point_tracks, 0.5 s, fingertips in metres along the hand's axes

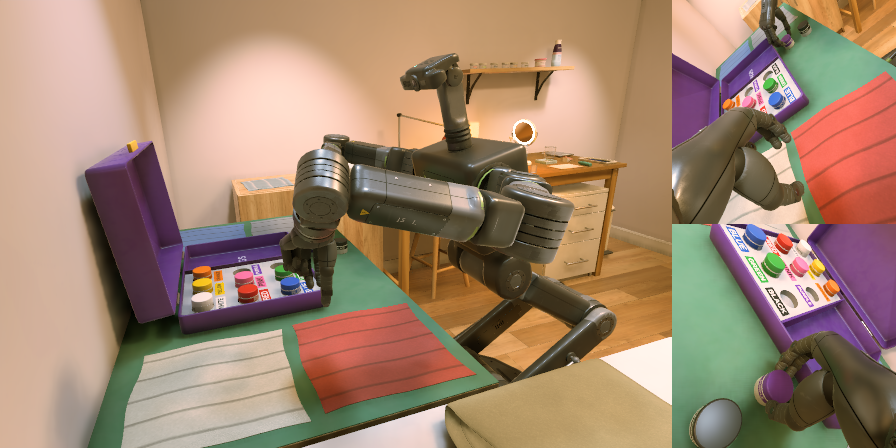R -65 53 1147, 4 95 31, -67 25 -70, 35, tips 15 20 124, 24 70 125, 6 70 125, -10 41 56, -22 41 51. L -26 106 657, 5 95 31, 31 28 -91, 51, tips 15 -14 124, 24 -79 125, 6 -79 125, -10 -40 66, -21 -39 59. Base. Camera 440, -4 -95 -31
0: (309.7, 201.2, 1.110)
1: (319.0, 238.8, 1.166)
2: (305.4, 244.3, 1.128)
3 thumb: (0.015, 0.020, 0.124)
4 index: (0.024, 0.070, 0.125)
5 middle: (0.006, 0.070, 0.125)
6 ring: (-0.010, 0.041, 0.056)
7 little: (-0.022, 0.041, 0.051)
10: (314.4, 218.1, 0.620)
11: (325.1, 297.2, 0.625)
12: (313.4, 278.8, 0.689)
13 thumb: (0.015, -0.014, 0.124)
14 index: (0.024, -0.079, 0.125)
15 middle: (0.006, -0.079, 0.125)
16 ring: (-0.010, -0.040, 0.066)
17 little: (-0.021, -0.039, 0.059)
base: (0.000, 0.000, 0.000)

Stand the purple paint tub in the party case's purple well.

0: (307.4, 183.9, 1.090)
1: (315.2, 223.6, 1.142)
2: (304.9, 227.4, 1.113)
3 thumb: (0.016, 0.032, 0.123)
4 index: (0.023, 0.065, 0.124)
5 middle: (0.006, 0.064, 0.124)
6 ring: (-0.011, 0.043, 0.056)
10: (314.4, 218.1, 0.620)
11: (325.1, 297.1, 0.625)
12: (313.4, 278.7, 0.689)
13 thumb: (0.015, -0.013, 0.124)
